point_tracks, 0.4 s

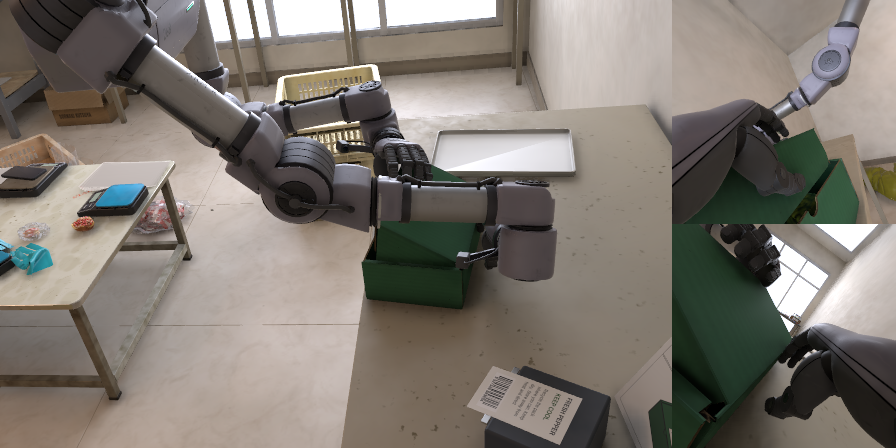R 256 33 1107, 6 45 89, 1 -89 45, 54, tips 15 12 125, 23 79 125, 5 82 125, -11 40 66, -27 38 60. L 97 -44 1108, 3 92 -39, -18 39 90, 59, tips 18 -10 125, 24 -84 125, 5 -85 125, -14 -85 121, -36 -86 109. Base. Camera 1512, -13 -83 -54
0: (497.8, 209.4, 1.000)
1: (488.8, 262.7, 1.090)
2: (484.5, 223.3, 1.123)
3: (0.015, 0.012, 0.125)
4: (0.023, 0.079, 0.125)
5: (0.005, 0.082, 0.125)
6: (-0.011, 0.040, 0.066)
7: (-0.027, 0.038, 0.060)
10: (388.2, 135.3, 1.155)
11: (386.5, 206.5, 1.144)
12: (398.8, 186.8, 1.073)
13: (0.018, -0.010, 0.125)
14: (0.024, -0.084, 0.125)
15: (0.005, -0.085, 0.125)
16: (-0.014, -0.085, 0.121)
17: (-0.036, -0.086, 0.109)
base: (0.000, 0.000, 0.000)

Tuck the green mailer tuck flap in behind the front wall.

0: (492.6, 208.3, 1.007)
1: (484.2, 264.4, 1.095)
2: (478.3, 219.1, 1.133)
4: (0.025, 0.102, 0.123)
6: (-0.011, 0.040, 0.067)
10: (393.3, 141.9, 1.158)
11: (387.2, 212.1, 1.144)
12: (397.8, 193.2, 1.075)
13: (0.015, -0.012, 0.124)
14: (0.024, -0.082, 0.125)
15: (0.005, -0.083, 0.125)
16: (-0.014, -0.081, 0.121)
17: (-0.035, -0.081, 0.110)
